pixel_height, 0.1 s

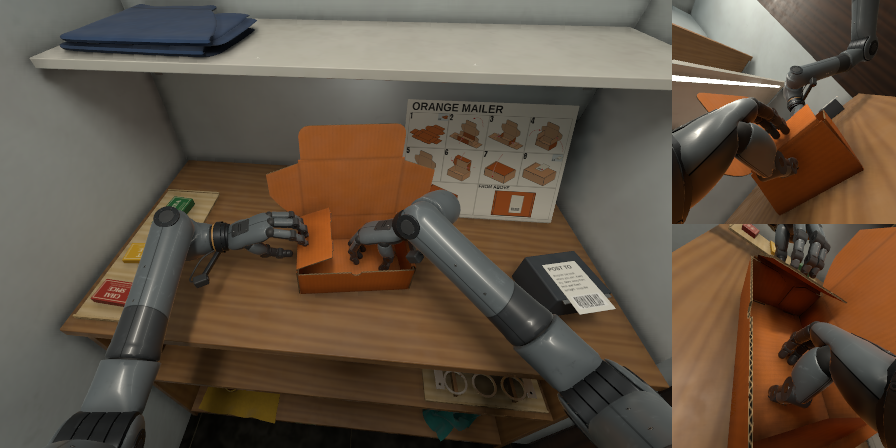R 80 578 439, -2 100 -2, -89 -1 46, 45, tips 17 16 123, 26 77 125, 6 77 124, -15 78 121. L -93 510 430, 76 63 16, -63 77 -5, 42, tips 17 -21 123, 26 -78 125, 6 -82 125, -16 -80 121. Base. Head 0 46. Camera 597, 0 71 70, 100 0 0

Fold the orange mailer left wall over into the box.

R368264008498500500501t501503500i500500500m500507502r500499500 L298246084499500512494t500501500i500502499m500503500r500502500
